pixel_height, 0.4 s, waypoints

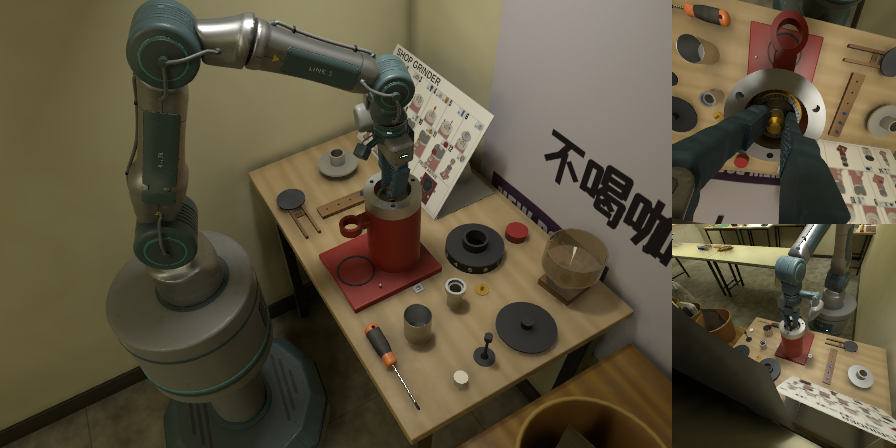R 42 743 806, -2 100 3, -35 -3 94, 20. Base. Camera 980, -7 73 68, 100 10 0

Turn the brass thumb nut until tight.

R394183237500602499480 B500500500
